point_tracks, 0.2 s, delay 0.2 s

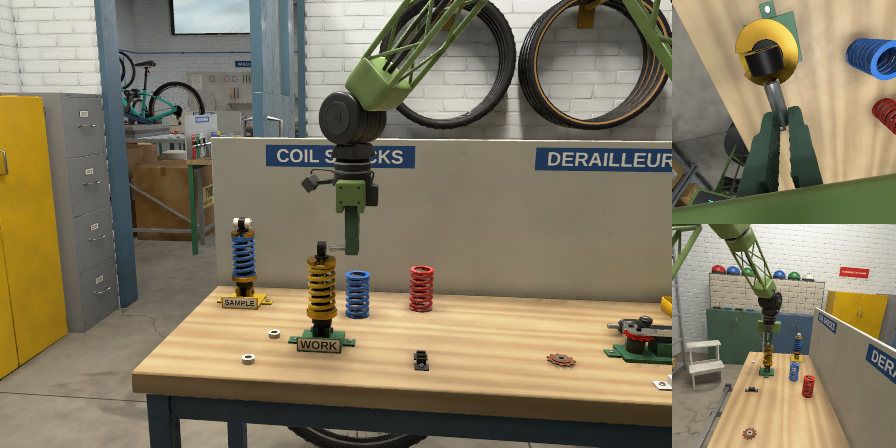R 28 57 965, 0 98 21, 11 -21 97, 11. Base. Camera 429, 0 -98 -21
0: (350.9, 188.5, 0.939)
1: (349.7, 257.4, 0.950)
2: (351.2, 252.8, 0.980)
base: (0.000, 0.000, 0.000)

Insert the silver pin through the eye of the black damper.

0: (347.1, 189.0, 0.940)
1: (346.1, 257.5, 0.953)
2: (347.5, 253.6, 0.978)
